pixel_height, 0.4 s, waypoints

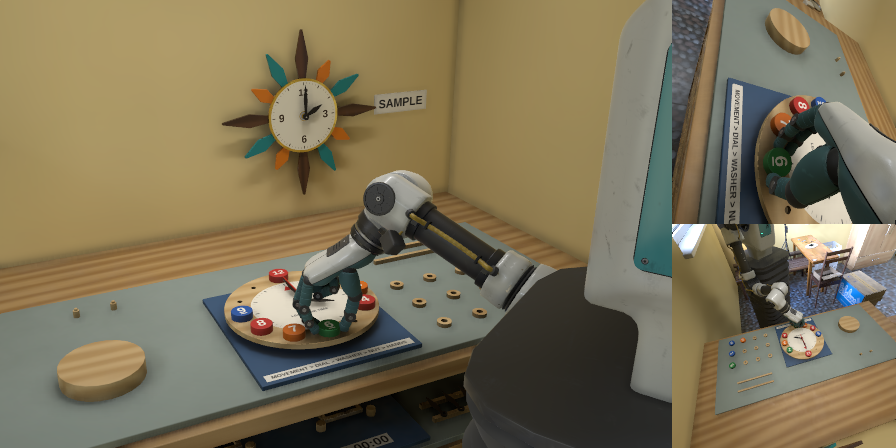R -10 533 943, 0 100 0, -100 0 2, 27, tips 15 26 124, 24 68 125, 6 68 125, -10 43 56, -22 42 51. Base. Camera 590, 0 37 93, 100 0 0

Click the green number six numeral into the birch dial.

R329322058500500500509t500496500i500504500m500504500r500500500l501500500 B500500500
